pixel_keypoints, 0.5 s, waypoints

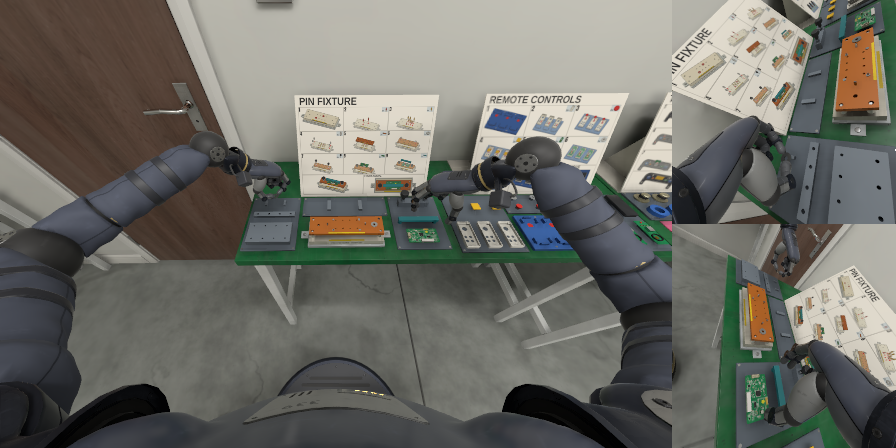R 245 -29 571, 0 61 79, -83 -44 35, 70, tips 15 4 125, 23 89 125, 6 89 125, -10 40 66, -22 39 60. L -177 -82 662, 0 61 79, -76 52 -40, 5, tips 18 -32 107, 19 -59 108, 7 -45 64, -10 -42 58, -22 -41 53. Base. Head 0 52. Camera 1347, 0 -62 -79

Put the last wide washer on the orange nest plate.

R613426500611492502579472498t500500500i500500500m500500500r500500500l501501499 L464433427468485439472480436t500497497i501505497m500500500r500500500l500500500 B500500500 E499500
